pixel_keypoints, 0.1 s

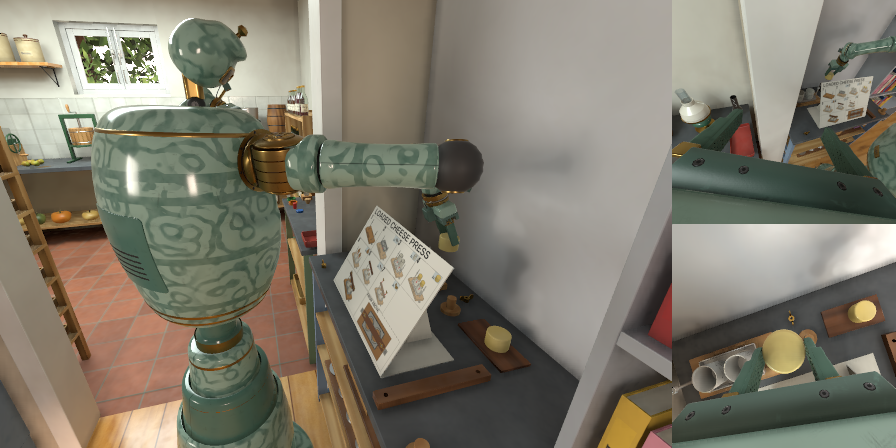R 328 37 904, 40 83 38, 15 35 -92, 54. L -324 -379 1188, 89 45 6, -17 46 -87, 110. Base. Camera 593, -1 -93 -38

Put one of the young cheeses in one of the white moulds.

R594461523598506522611518535 L386329500 B500500500
